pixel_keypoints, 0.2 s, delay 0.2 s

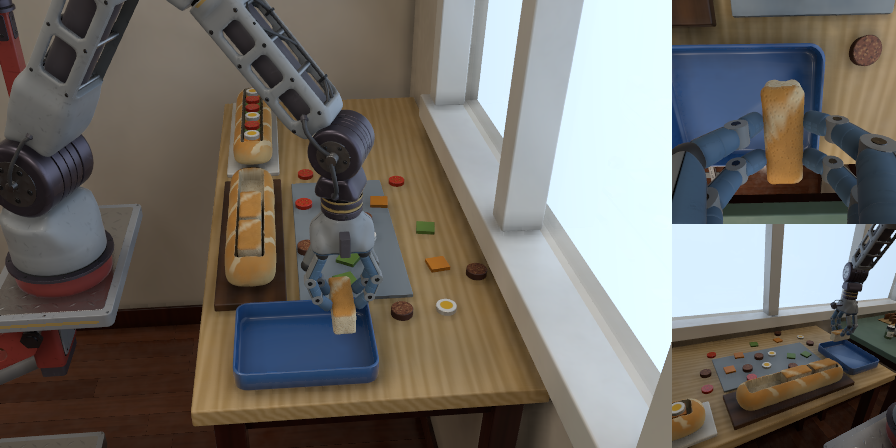R 9 106 1079, 1 84 54, 100 -6 8, 31, tips 18 -23 146, 18 23 146, -18 23 146, -18 -23 146. Base. Camera 779, 0 -84 -54

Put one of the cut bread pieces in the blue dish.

R507514498496613498518611497t500504499i500494499m500494499r500506498
